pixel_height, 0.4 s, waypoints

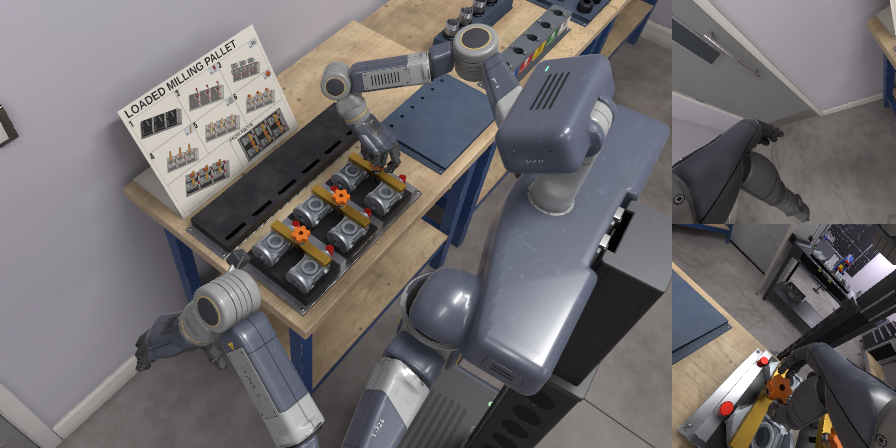R 137 1111 998, 1 100 0, 86 -1 -51, 44, tips 15 18 124, 24 76 125, 6 76 126, -10 41 65, -21 39 59. L -211 944 413, 7 99 -13, 97 -10 -24, 96, tips 15 12 123, 21 -106 124, 4 -106 125, -13 -107 122, -28 -104 102. Base. Camera 1215, 3 81 59, 100 -3 0

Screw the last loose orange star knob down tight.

R377160104500500500491t500505500i500495500m501494499r500500500l500500500 L186356271 B500500500
